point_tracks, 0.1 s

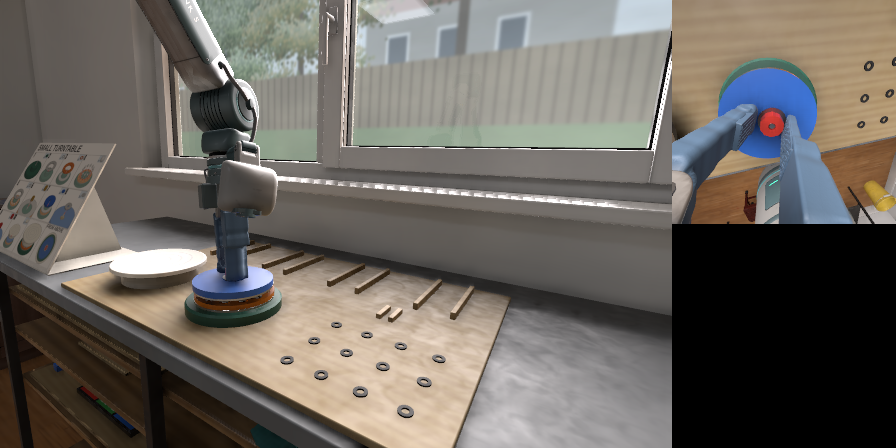R -155 73 540, 4 100 7, 52 3 -85, 34. Camera 251, 3 -98 -19
0: (230.0, 192.8, 0.532)
1: (230.2, 267.8, 0.563)
2: (240.0, 273.0, 0.517)

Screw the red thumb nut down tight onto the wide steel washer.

0: (228.6, 192.4, 0.535)
1: (231.2, 268.2, 0.557)
2: (240.1, 270.7, 0.530)
